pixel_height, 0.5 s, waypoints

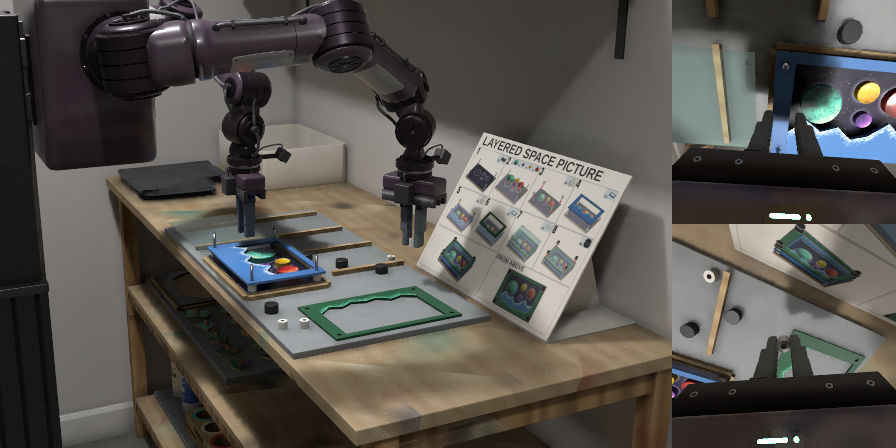R 142 508 1620, 0 100 0, 81 0 -59, 15. L -183 535 1779, 0 100 0, 43 0 -90, 26. Base. Camera 609, 0 28 96, 100 0 0

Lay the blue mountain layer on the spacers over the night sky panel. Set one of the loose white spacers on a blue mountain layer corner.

R412238101500500500485 L248228096500500500501
